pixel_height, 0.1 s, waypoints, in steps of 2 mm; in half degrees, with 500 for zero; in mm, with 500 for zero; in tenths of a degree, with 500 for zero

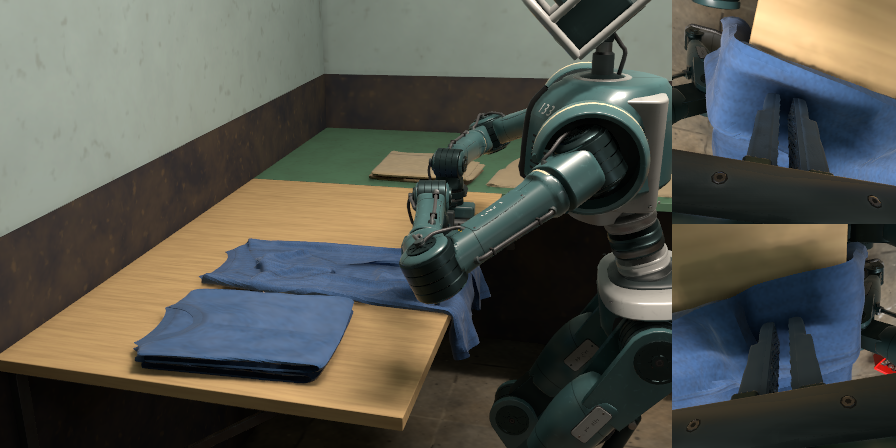R 221 672 1700, -2 100 -6, 97 0 -22, 10. L 166 672 1488, 1 100 6, -97 0 22, 9. Base. Camera 1489, -1 33 94, 100 3 0

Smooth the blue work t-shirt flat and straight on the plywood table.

R442256408500500500500 L426297408500500500501 B500500500
